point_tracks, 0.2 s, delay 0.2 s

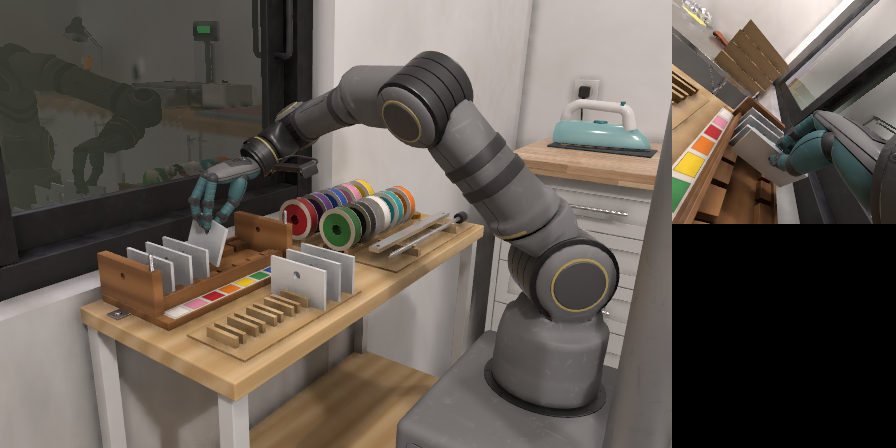R -189 -2 826, -32 95 4, -71 -21 -67, 0, tips 13 32 104, 17 44 106, 3 46 105. Base. Camera 322, 2 -95 -30
0: (234.5, 145.6, 0.821)
1: (215.1, 222.9, 0.832)
2: (203.4, 220.0, 0.819)
3: (0.013, 0.032, 0.104)
4: (0.017, 0.044, 0.106)
5: (0.003, 0.046, 0.105)
base: (0.000, 0.000, 0.000)

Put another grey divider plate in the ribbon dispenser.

0: (236.2, 150.1, 0.829)
1: (215.0, 226.7, 0.834)
2: (203.5, 223.2, 0.821)
3: (0.014, 0.044, 0.100)
4: (0.017, 0.036, 0.102)
5: (0.004, 0.043, 0.104)
